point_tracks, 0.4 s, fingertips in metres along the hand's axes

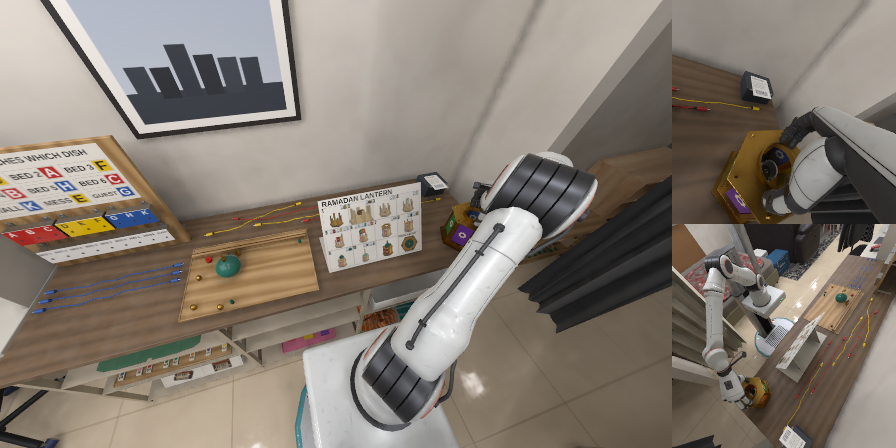R 576 -46 915, 0 66 75, 37 -70 62, 92, tips 21 9 177, 33 123 178, 9 123 178, -14 57 90, -30 55 82. Base. Head -15 48. Camera 1597, 0 -67 -74
0: (491.2, 188.8, 0.825)
1: (476.3, 221.2, 0.880)
2: (475.7, 202.9, 0.950)
3 thumb: (0.021, 0.009, 0.177)
4 index: (0.033, 0.123, 0.178)
5 middle: (0.009, 0.123, 0.178)
6 ring: (-0.014, 0.057, 0.090)
7 little: (-0.030, 0.055, 0.082)
base: (0.000, 0.000, 0.000)
head: (-0.260, 0.837)

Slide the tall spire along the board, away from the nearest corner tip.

0: (496.4, 181.2, 0.799)
1: (480.8, 215.1, 0.854)
2: (479.8, 196.7, 0.924)
6 ring: (-0.014, 0.057, 0.093)
7 little: (-0.030, 0.055, 0.084)
head: (-0.261, 0.837)
